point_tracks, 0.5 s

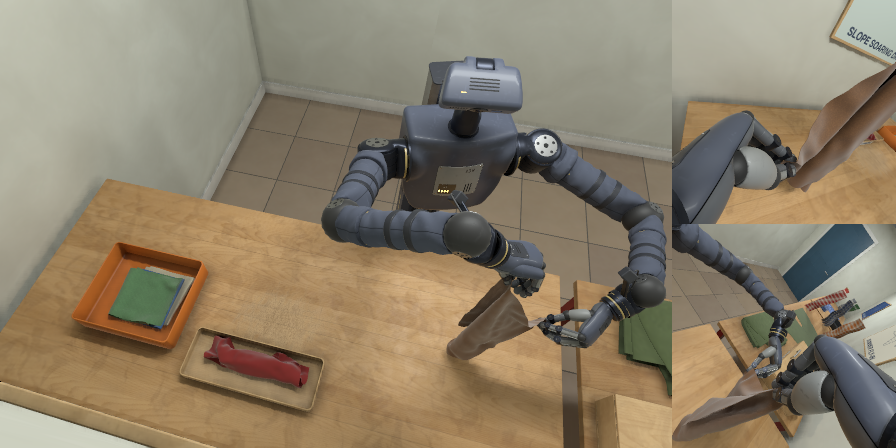R 341 105 821, 18 63 76, 97 -22 -5, 0, tips 14 40 125, 21 49 125, 4 49 127, -13 47 121, -28 49 109. L 487 235 989, -81 6 59, 31 -81 50, 0, tips 14 -39 125, 21 -51 126, 4 -48 126, -13 -47 122, -27 -49 109. Base. Camera 1219, -1 -53 -85
0: (520.4, 240.2, 0.730)
1: (505.7, 278.2, 0.822)
2: (515.9, 276.0, 0.821)
3: (0.014, 0.040, 0.125)
4: (0.021, 0.049, 0.125)
5: (0.004, 0.049, 0.127)
6: (-0.013, 0.047, 0.121)
7: (-0.028, 0.049, 0.109)
10: (604.2, 328.0, 0.918)
11: (543.8, 319.5, 0.994)
12: (543.2, 327.4, 0.984)
13: (0.014, -0.039, 0.125)
14: (0.021, -0.051, 0.126)
15: (0.004, -0.048, 0.126)
16: (-0.013, -0.047, 0.122)
17: (-0.027, -0.049, 0.109)
base: (0.000, 0.000, 0.000)

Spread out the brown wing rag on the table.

0: (509.4, 232.4, 0.743)
1: (496.4, 277.8, 0.823)
2: (506.3, 275.2, 0.824)
3: (0.017, 0.058, 0.118)
4: (0.019, 0.039, 0.122)
5: (0.005, 0.042, 0.123)
6: (-0.013, 0.047, 0.122)
10: (609.0, 312.9, 0.900)
11: (548.5, 313.1, 0.980)
12: (548.9, 321.2, 0.969)
13: (0.017, -0.060, 0.118)
14: (0.020, -0.039, 0.121)
15: (0.005, -0.043, 0.123)
16: (-0.012, -0.047, 0.122)
